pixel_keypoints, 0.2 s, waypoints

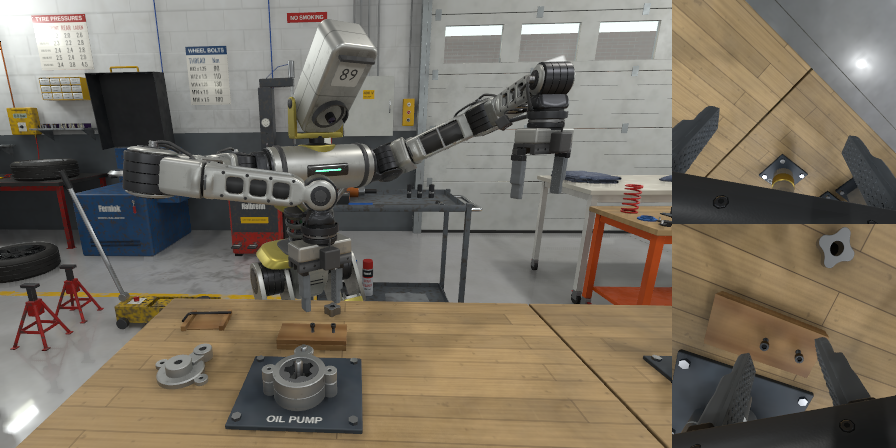R -28 146 710, 1 97 25, 85 -14 51, 54. L 405 -68 743, 1 97 26, 89 -12 43, 110. Base. Camera 404, -1 -97 -26

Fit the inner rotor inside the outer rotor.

R489518578475607575505593577 L706356500 B500500500
